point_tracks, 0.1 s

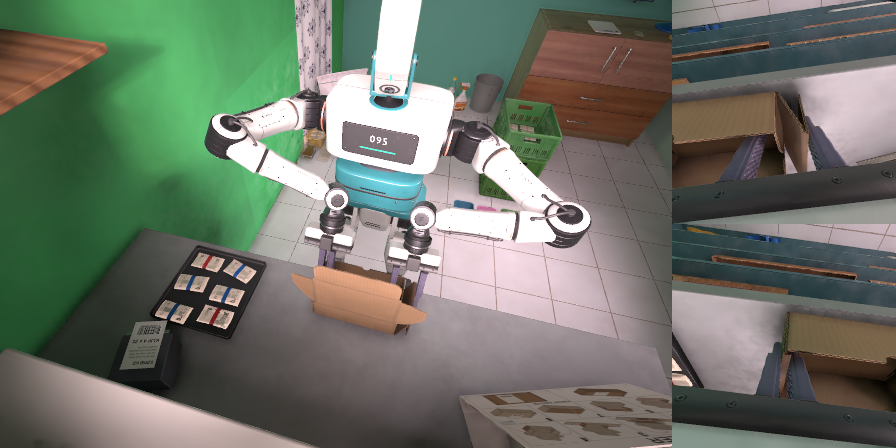R -36 165 975, -14 91 39, 96 22 -18, 9. L 183 215 940, -13 92 38, 97 20 -14, 55. Base. Camera 878, 2 -66 -75
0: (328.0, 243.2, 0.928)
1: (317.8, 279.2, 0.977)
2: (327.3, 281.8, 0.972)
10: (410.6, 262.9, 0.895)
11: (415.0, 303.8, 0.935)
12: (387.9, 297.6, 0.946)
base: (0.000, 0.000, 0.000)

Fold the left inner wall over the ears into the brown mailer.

0: (328.2, 243.3, 0.928)
1: (318.3, 279.4, 0.977)
2: (326.9, 281.7, 0.972)
10: (410.4, 262.8, 0.895)
11: (422.2, 305.3, 0.932)
12: (380.6, 295.9, 0.949)
